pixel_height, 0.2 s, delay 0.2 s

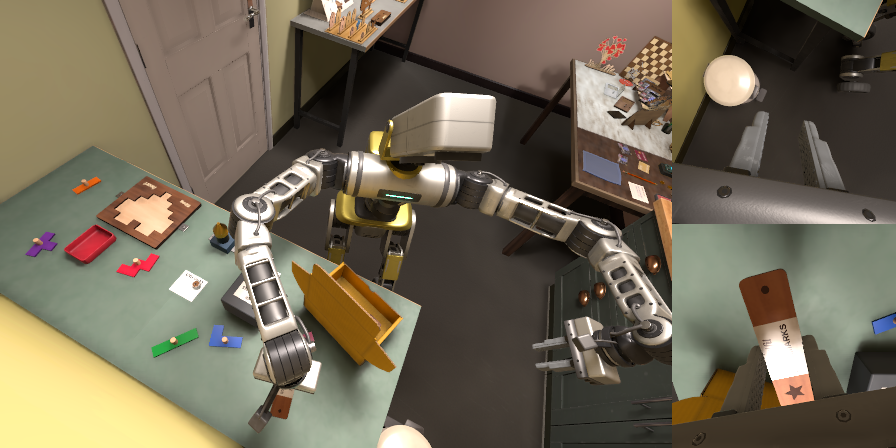R -12 700 105, 0 100 1, -98 0 21, 34. L 533 649 152, -34 94 6, 22 1 98, 30. Base. Camera 875, 10 81 58, 99 -12 0

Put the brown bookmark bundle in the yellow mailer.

R287377176500500500495 L541356227 B476502436
